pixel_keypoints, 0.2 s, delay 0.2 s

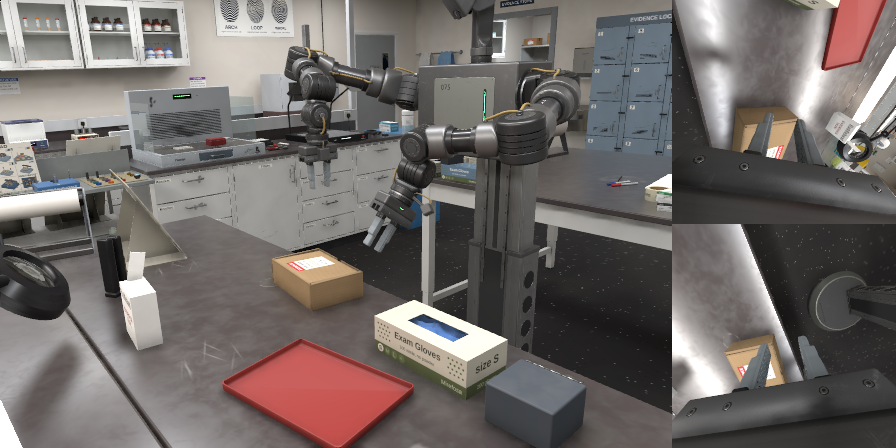R -50 -123 1620, 4 96 28, 86 -18 48, 40. L 94 49 1296, -50 87 1, -70 -40 -60, 30. Base. Camera 582, -4 -96 -28

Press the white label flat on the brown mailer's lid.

done
